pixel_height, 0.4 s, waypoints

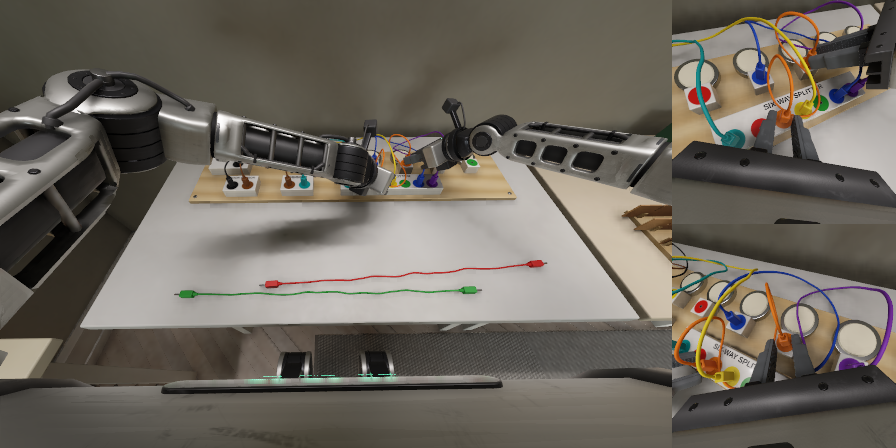R 208 398 498, -41 71 57, 81 0 58, 22. L 102 397 416, 40 71 58, 83 0 -56, 22. Base. Head -1 55. Camera 464, 0 82 57, 100 0 0

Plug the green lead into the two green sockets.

R443146166483481465500 L339166166481517534500 B500500500
